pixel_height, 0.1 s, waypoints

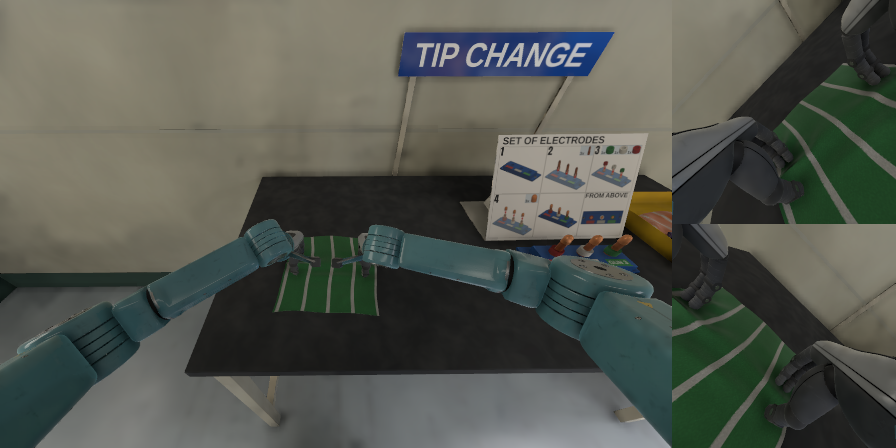R 75 520 398, 0 100 1, 4 -1 100, 29, tips 14 22 125, 21 66 125, 4 66 125. L -105 521 407, 0 100 1, -4 1 -100, 30, tips 14 -21 125, 21 -65 125, 4 -67 126. Base. Head 0 43. Camera 536, 0 68 73, 100 0 0

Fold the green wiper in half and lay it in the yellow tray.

R363265011500500500471t505540484i499478491m500489495 L296262011500500500470t505458484i499522491m500512495 B500500500 E501500
